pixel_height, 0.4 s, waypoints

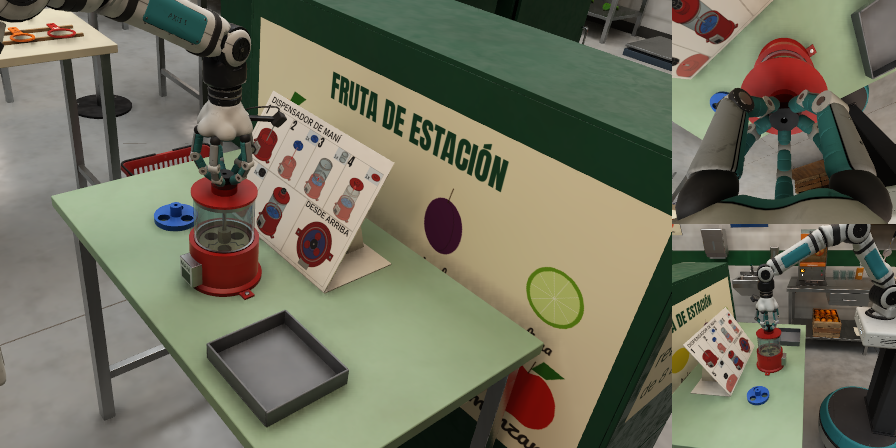R -156 607 1102, 0 100 0, -75 0 -66, 29, tips 0 -22 145, 21 -6 145, 14 18 146, -13 19 146, -22 -7 146. Camera 843, 5 54 84, 100 -9 0

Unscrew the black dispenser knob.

R224172239500501500502t500499500i500499500m501501500r500501501l499500500
